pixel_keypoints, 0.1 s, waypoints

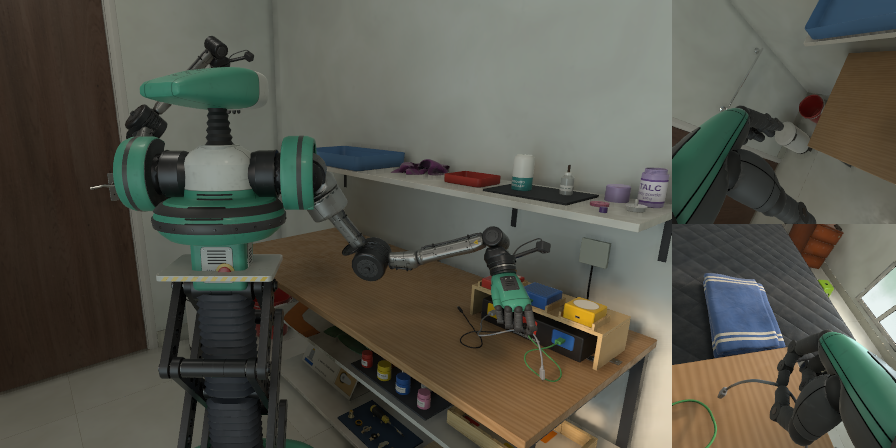R 419 248 986, 17 96 23, -11 25 -96, 0, tips 19 37 107, 22 50 108, 7 45 63, -10 43 56, -22 42 51. L -364 -401 1538, 1 97 26, -2 26 -97, 96, tips 15 12 123, 21 -106 124, 4 -106 125, -13 -107 122, -28 -104 102. Base. Camera 636, -1 -97 -26

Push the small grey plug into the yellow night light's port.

R679589500682658503684666497t500507496i498494496m500499501r500500500l501499501 L395276499393329500401329500 B500500500
